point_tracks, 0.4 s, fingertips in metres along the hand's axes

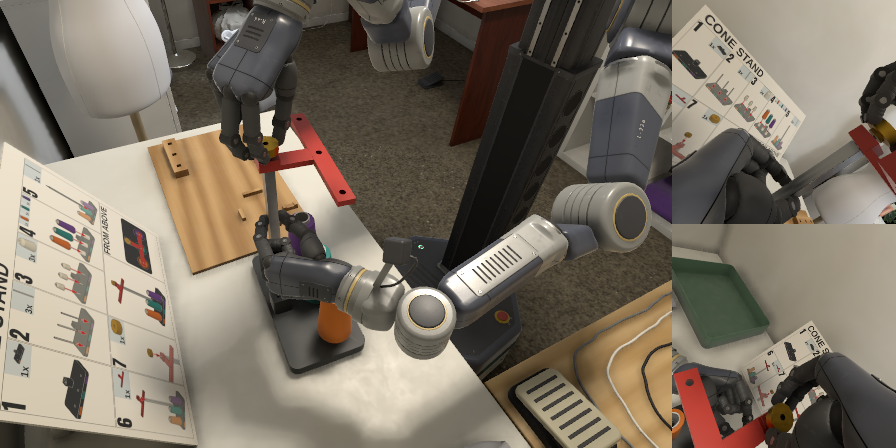R -80 -93 513, -3 69 72, -55 59 -59, 22, tips 15 28 124, 24 63 126, 6 66 125, -10 40 61, -21 40 55. L -83 -4 600, -39 -67 63, 92 -26 29, 1, tips 16 -36 124, 16 -58 125, 7 -45 63, -10 -43 56, -22 -42 51. Base. Camera 663, 3 -69 -72
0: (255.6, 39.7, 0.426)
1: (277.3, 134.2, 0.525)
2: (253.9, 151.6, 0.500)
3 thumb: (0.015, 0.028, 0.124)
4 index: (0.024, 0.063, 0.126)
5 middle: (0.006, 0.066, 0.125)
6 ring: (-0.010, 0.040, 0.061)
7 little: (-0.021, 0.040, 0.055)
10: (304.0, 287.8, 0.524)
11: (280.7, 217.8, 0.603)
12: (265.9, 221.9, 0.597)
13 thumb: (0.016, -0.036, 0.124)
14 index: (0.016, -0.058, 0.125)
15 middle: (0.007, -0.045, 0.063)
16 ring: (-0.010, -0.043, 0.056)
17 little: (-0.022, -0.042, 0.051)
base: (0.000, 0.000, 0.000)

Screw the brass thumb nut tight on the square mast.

0: (254.5, 40.0, 0.425)
1: (276.9, 142.1, 0.514)
2: (253.0, 143.9, 0.510)
3 thumb: (0.017, 0.038, 0.122)
4 index: (0.023, 0.058, 0.125)
5 middle: (0.006, 0.061, 0.124)
6 ring: (-0.010, 0.040, 0.059)
7 little: (-0.021, 0.041, 0.053)
10: (304.0, 290.0, 0.527)
11: (280.4, 220.5, 0.605)
12: (266.3, 224.4, 0.600)
13 thumb: (0.014, -0.065, 0.111)
14 index: (0.022, -0.028, 0.109)
16 ring: (-0.010, -0.042, 0.056)
17 little: (-0.021, -0.042, 0.051)
